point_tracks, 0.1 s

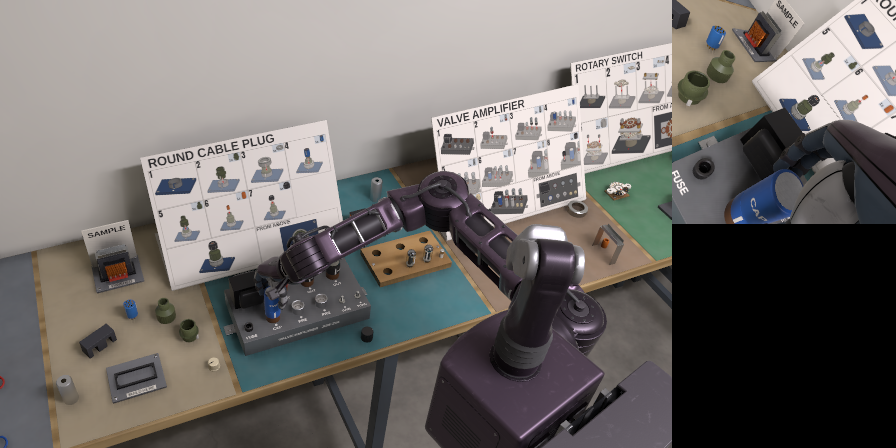R -127 145 1362, -2 74 67, -67 -51 54, 42, tips 13 12 104, 20 67 106, 5 66 105, -8 34 51, -18 34 46. Base. Camera 1162, 4 -72 -69
0: (269.1, 253.1, 1.281)
1: (281.5, 304.3, 1.346)
2: (262.3, 286.7, 1.379)
3: (0.013, 0.012, 0.104)
4: (0.020, 0.067, 0.106)
5: (0.005, 0.066, 0.105)
6: (-0.008, 0.034, 0.051)
7: (-0.018, 0.034, 0.046)
base: (0.000, 0.000, 0.000)

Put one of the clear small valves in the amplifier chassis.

0: (269.0, 251.0, 1.278)
1: (281.3, 302.2, 1.342)
2: (262.3, 284.9, 1.375)
4: (0.020, 0.066, 0.106)
6: (-0.009, 0.034, 0.052)
7: (-0.017, 0.033, 0.049)
